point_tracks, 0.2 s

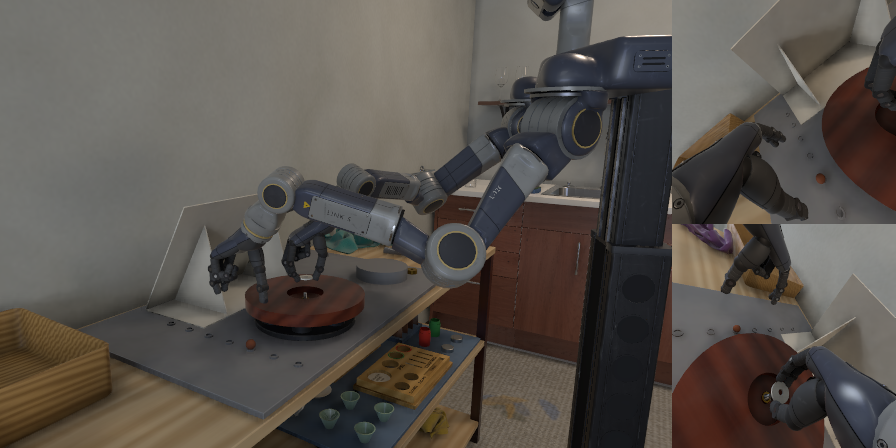R -68 115 1102, -1 98 20, -99 2 -15, 26, tips 15 25 124, 23 66 125, 6 67 125, -10 41 59, -22 41 53. L -181 129 940, -1 98 20, 85 11 -51, 92, tips 15 7 124, 24 -101 126, 6 -101 125, -10 -40 66, -22 -39 60. Base. Camera 455, 1 -98 -20
0: (304.9, 221.6, 1.078)
1: (315.1, 273.6, 1.105)
2: (294.7, 274.3, 1.099)
3: (0.015, 0.025, 0.124)
4: (0.023, 0.066, 0.125)
5: (0.006, 0.067, 0.125)
6: (-0.010, 0.041, 0.059)
7: (-0.022, 0.041, 0.053)
10: (238.4, 229.1, 0.915)
11: (263.3, 295.8, 0.911)
12: (219.2, 285.1, 0.969)
13: (0.015, 0.007, 0.124)
14: (0.024, -0.101, 0.126)
15: (0.006, -0.101, 0.125)
16: (-0.010, -0.040, 0.066)
17: (-0.022, -0.039, 0.060)
base: (0.000, 0.000, 0.000)

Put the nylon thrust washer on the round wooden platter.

0: (304.7, 226.8, 1.082)
1: (311.5, 278.6, 1.108)
2: (297.8, 279.1, 1.103)
3: (0.015, 0.031, 0.123)
4: (0.023, 0.065, 0.124)
5: (0.006, 0.063, 0.124)
6: (-0.010, 0.042, 0.059)
7: (-0.021, 0.040, 0.054)
10: (238.5, 229.1, 0.916)
11: (263.4, 295.8, 0.911)
12: (219.2, 285.1, 0.969)
14: (0.024, -0.100, 0.126)
16: (-0.010, -0.041, 0.066)
17: (-0.021, -0.039, 0.059)
